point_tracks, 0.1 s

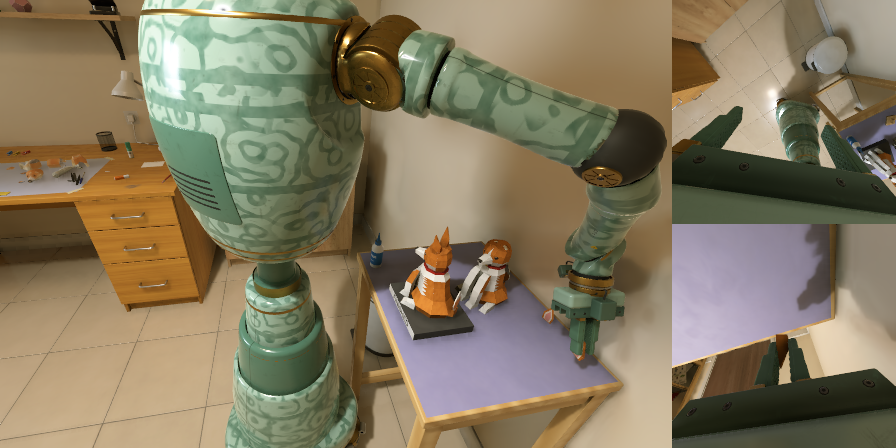R 494 247 632, 1 99 15, 100 -2 7, 14. L -79 -401 1098, -3 85 53, 81 33 -48, 110. Base. Camera 606, 3 -85 -53
0: (587.8, 288.9, 0.614)
1: (573.2, 346.6, 0.631)
2: (589.1, 345.8, 0.634)
10: (311.9, 69.6, 1.034)
11: (327.2, 110.6, 1.066)
12: (298.1, 105.0, 1.129)
base: (0.000, 0.000, 0.000)

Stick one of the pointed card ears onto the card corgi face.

0: (592.0, 265.3, 0.597)
1: (575.6, 324.0, 0.619)
2: (589.8, 322.6, 0.623)
10: (311.8, 69.6, 1.034)
11: (327.2, 110.6, 1.066)
12: (298.1, 105.0, 1.129)
